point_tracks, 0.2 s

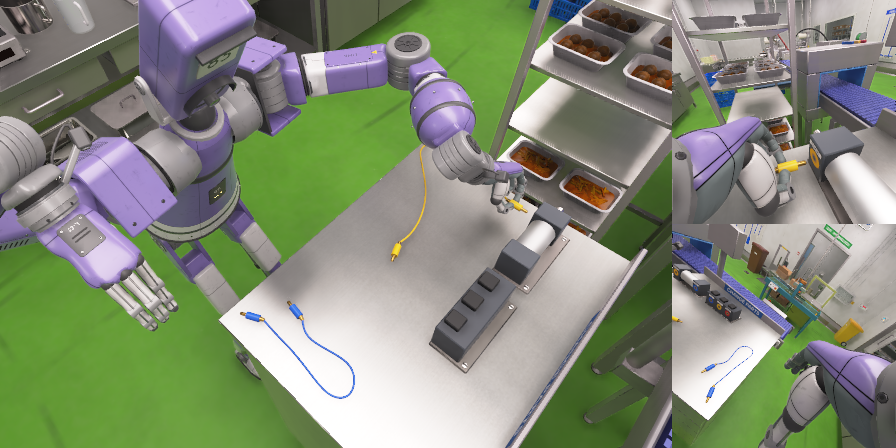R -265 81 613, 3 58 81, 79 48 -38, 96, tips 15 -12 123, 21 106 124, 4 106 125, -13 107 122. L 371 -37 955, 38 76 53, -67 62 -41, 2, tips 18 -34 107, 19 -57 109, 6 -45 62, -10 -43 56. Base. Camera 1847, -3 -58 -81
0: (97.5, 232.5, 0.515)
1: (112.5, 260.8, 0.635)
2: (166.2, 306.9, 0.590)
3: (0.015, -0.012, 0.123)
4: (0.021, 0.106, 0.124)
5: (0.004, 0.106, 0.125)
6: (-0.013, 0.107, 0.122)
10: (501.5, 157.7, 0.892)
11: (509.3, 208.7, 0.951)
12: (514.7, 202.3, 0.960)
13: (0.018, -0.034, 0.107)
14: (0.019, -0.057, 0.109)
15: (0.006, -0.045, 0.062)
16: (-0.010, -0.043, 0.056)
base: (0.000, 0.000, 0.000)

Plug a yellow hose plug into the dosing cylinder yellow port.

0: (97.5, 232.4, 0.515)
1: (112.5, 260.7, 0.635)
2: (166.2, 306.8, 0.590)
10: (501.4, 157.5, 0.892)
11: (509.5, 208.2, 0.951)
12: (514.4, 202.4, 0.959)
13: (0.019, -0.040, 0.104)
14: (0.020, -0.051, 0.106)
15: (0.006, -0.045, 0.063)
16: (-0.010, -0.042, 0.056)
